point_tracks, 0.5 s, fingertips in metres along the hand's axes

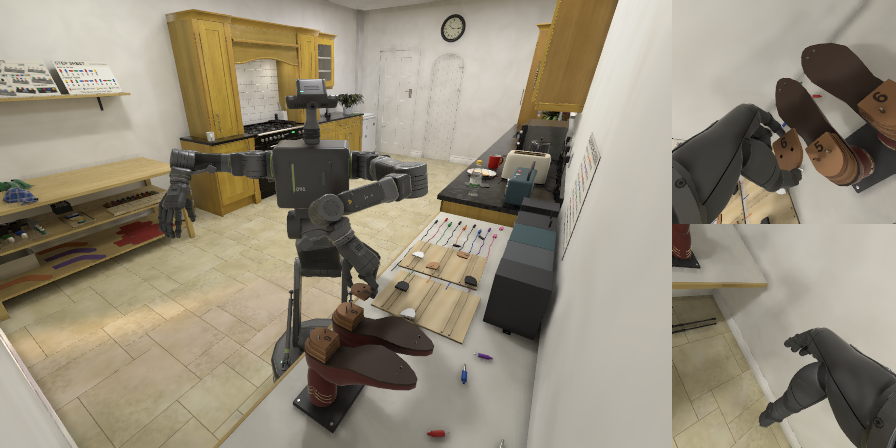R -501 7 1023, 1 90 44, -3 44 -90, 96, tips 15 -12 123, 21 106 124, 4 106 125, -13 107 122, -28 104 102. L 65 166 787, 9 83 56, -78 -29 55, 35, tips 15 -12 124, 15 -79 125, 6 -45 63, -10 -42 56, -22 -42 51. Base. Camera 778, 0 -90 -44
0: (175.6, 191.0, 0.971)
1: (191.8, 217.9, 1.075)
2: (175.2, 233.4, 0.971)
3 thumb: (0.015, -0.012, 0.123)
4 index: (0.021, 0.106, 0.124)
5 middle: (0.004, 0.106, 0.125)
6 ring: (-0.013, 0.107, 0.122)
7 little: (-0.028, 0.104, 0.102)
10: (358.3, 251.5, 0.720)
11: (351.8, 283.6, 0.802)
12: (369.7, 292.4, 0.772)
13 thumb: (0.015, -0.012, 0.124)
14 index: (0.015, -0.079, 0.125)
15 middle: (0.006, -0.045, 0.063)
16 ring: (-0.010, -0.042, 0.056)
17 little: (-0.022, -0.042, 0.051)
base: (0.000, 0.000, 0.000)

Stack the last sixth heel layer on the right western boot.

0: (175.8, 190.9, 0.971)
1: (192.1, 217.7, 1.075)
2: (175.5, 233.3, 0.971)
10: (344.2, 262.5, 0.719)
11: (341.4, 295.2, 0.796)
12: (355.2, 300.4, 0.777)
13 thumb: (0.015, -0.021, 0.124)
14 index: (0.016, -0.071, 0.124)
16 ring: (-0.011, -0.042, 0.056)
17 little: (-0.022, -0.042, 0.050)
